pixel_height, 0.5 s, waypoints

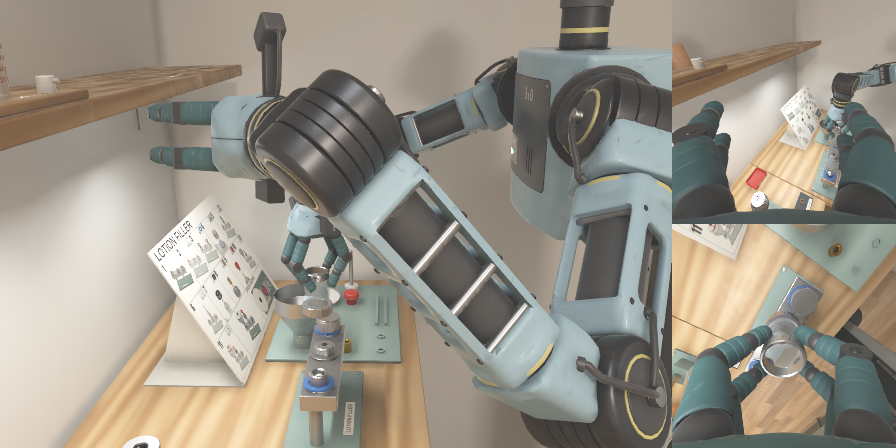R -43 388 933, 0 100 0, 89 0 45, 21, tips 19 -19 130, 19 18 131, -19 18 130, -19 -19 130. L -99 87 562, -42 10 90, 91 9 41, 112, tips 19 66 131, 19 -66 131, -19 -66 131, -19 66 131. Base. Camera 619, -1 30 95, 100 3 0

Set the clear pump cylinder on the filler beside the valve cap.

R321301205500454500485t500509497i501485494m501486495r501515495 L232133532500500500500 B500500500
